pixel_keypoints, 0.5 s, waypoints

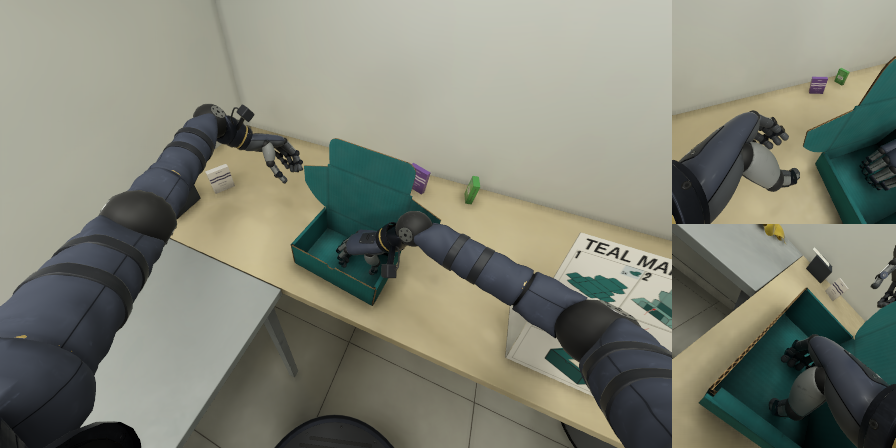R 57 114 735, -1 65 76, -92 -31 26, 59, tips 11 9 123, 20 83 125, 4 82 125, -13 83 121, -27 85 109. L -122 -139 751, 47 79 38, -53 60 -60, 47, tips 15 -16 125, 21 -78 125, 4 -78 125, -13 -78 122, -27 -80 109. Base. Head 6 49. Camera 645, 0 -66 -75

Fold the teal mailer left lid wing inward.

R525532523533579520509565517t504503501i501499501m500500501r500500500l500500500 L440368499455439496472418502t500500500i500500500m500499501r500500500l500500500 B500500500 E499499
